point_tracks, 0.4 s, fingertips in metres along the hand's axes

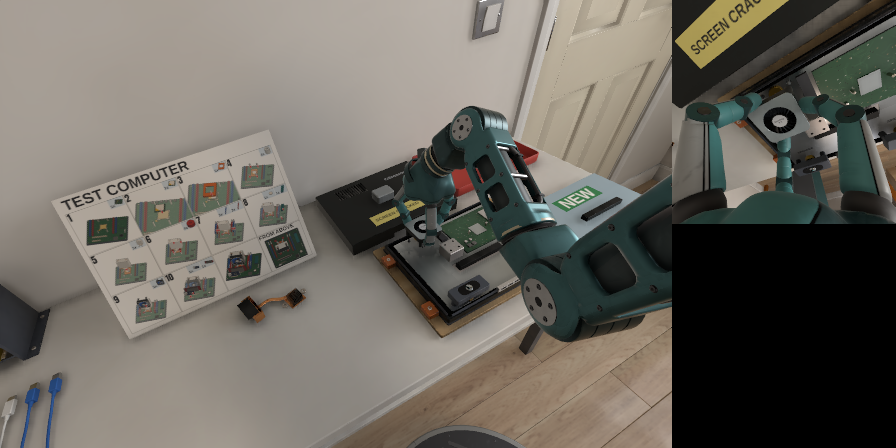R 190 4 685, 13 73 67, 82 30 -48, 55, tips 0 -39 152, 24 14 151, -35 20 152. Base. Camera 559, -13 -73 -67
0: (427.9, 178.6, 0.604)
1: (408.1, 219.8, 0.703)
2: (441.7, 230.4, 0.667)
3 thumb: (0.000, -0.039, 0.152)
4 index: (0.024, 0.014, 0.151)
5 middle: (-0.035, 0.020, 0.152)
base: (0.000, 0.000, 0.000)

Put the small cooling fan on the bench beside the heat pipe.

0: (427.7, 177.2, 0.604)
1: (411.2, 219.7, 0.699)
2: (438.0, 228.1, 0.670)
3 thumb: (0.000, -0.012, 0.142)
4 index: (-0.005, -0.003, 0.134)
5 middle: (-0.002, 0.001, 0.136)
